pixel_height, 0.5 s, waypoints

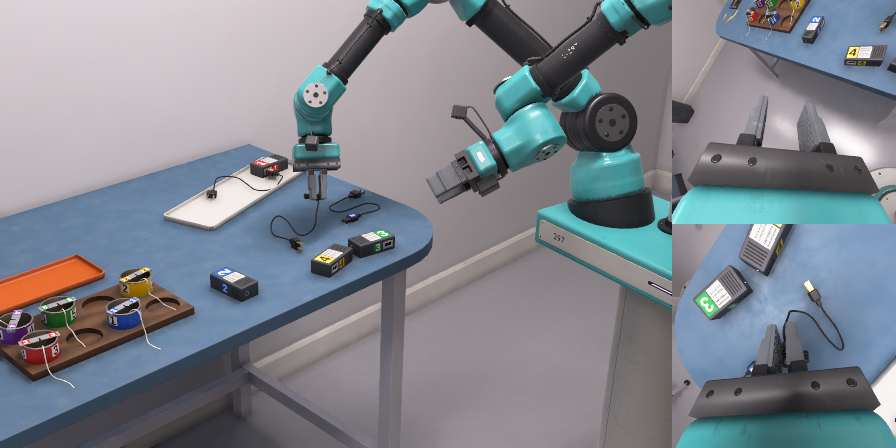R -36 774 1850, 6 89 -45, -99 -1 -15, 9. L 179 633 1538, -87 49 -9, 24 57 79, 39. Camera 875, 0 41 91, 100 0 0

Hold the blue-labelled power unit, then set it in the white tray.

R327226024504494499492 L438187242
